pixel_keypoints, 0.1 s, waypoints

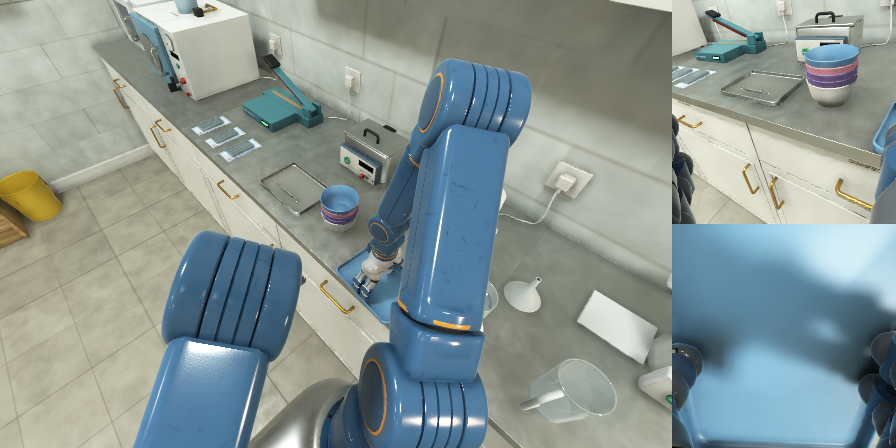R 113 139 793, 0 65 76, -79 47 -40, 97, tips 0 -60 117, 15 60 118, -15 60 118. L -150 107 639, 21 -65 73, 97 24 -7, 115, tips 0 72 116, 15 -71 117, -15 -71 117. Camera 720, 0 -65 -76

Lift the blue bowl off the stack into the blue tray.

R548537503560559502523595502t500494498i500503499m500503499 L405650499459585500399562499m500500500
